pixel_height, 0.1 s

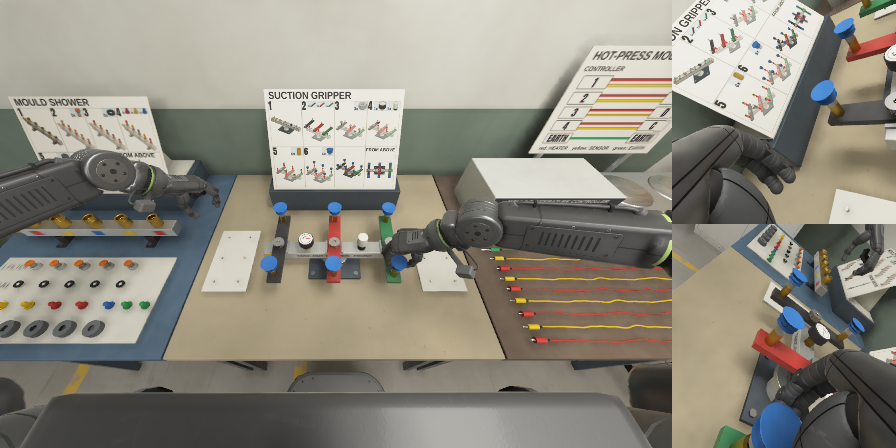R 149 479 254, -1 100 0, -97 -1 26, 24, tips 12 19 104, 20 56 105, 5 56 105, -9 36 47, -18 35 43. L -330 424 378, 0 100 0, -64 0 -77, 40, tips 13 -13 105, 20 -66 106, 5 -66 106, -8 -33 56, -18 -33 50. Base. Head 0 52. Camera 646, 0 79 61, 100 0 0

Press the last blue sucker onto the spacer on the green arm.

R397263159500500500485t501514497i499492498m500493497r500500500l500500500 L204208222500500500501t500501500i500500500m500500500r500500499l501500499 B500500500 E501499
